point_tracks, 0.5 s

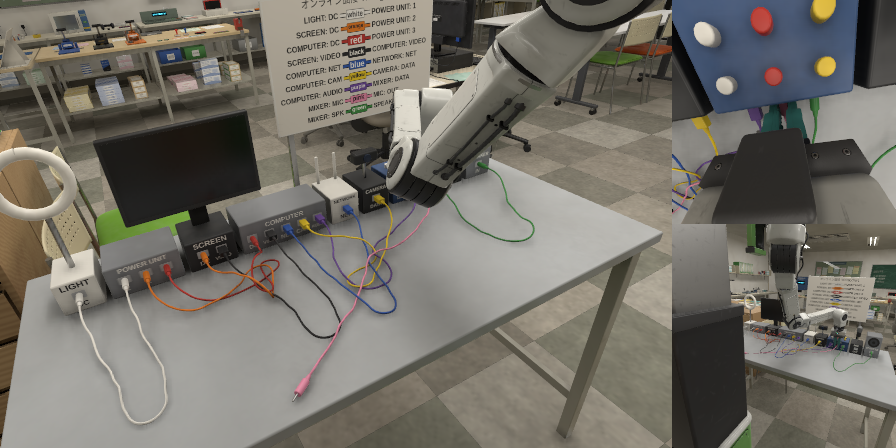R 224 -108 1129, -2 73 68, 88 -31 36, 12. Base. Camera 1371, -7 -85 -53
0: (427.0, 143.4, 1.048)
1: (414.5, 183.9, 1.124)
2: (424.1, 180.6, 1.135)
base: (0.000, 0.000, 0.000)

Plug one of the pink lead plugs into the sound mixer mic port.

0: (427.6, 143.8, 1.047)
1: (412.9, 184.7, 1.121)
2: (426.2, 180.3, 1.137)
